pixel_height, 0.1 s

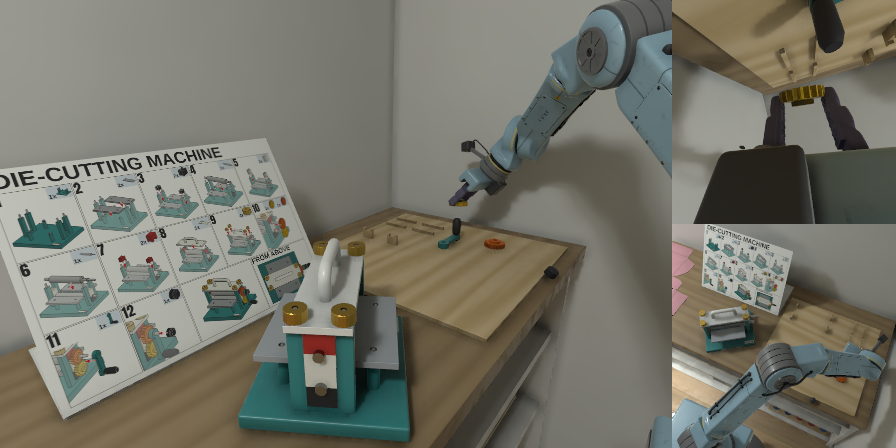R 299 241 889, -50 77 40, -72 -10 -69, 37. Base. Camera 336, -1 32 95, 100 3 0

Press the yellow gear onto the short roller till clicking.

R451202097473507499492 B500500500
